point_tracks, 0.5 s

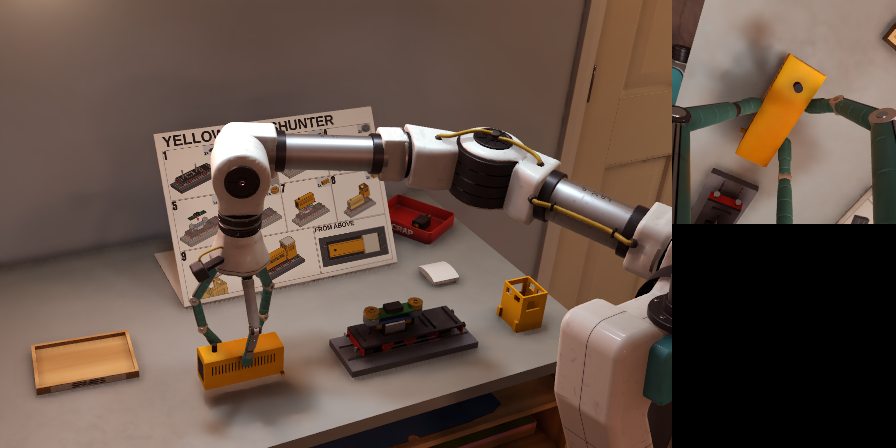R -145 182 1319, -6 87 48, -40 -46 79, 49, tips 0 -33 199, 26 16 199, -25 16 199. Camera 878, 5 -87 -48
0: (238.6, 277.4, 1.261)
1: (245.5, 358.8, 1.292)
2: (230.9, 332.2, 1.346)
3: (0.000, -0.033, 0.199)
4: (0.026, 0.016, 0.199)
5: (-0.025, 0.016, 0.199)

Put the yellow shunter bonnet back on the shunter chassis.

0: (318.4, 222.3, 1.278)
1: (321.6, 301.4, 1.314)
2: (307.8, 282.5, 1.357)
3: (0.000, -0.026, 0.198)
4: (0.024, 0.011, 0.199)
5: (-0.024, 0.010, 0.198)
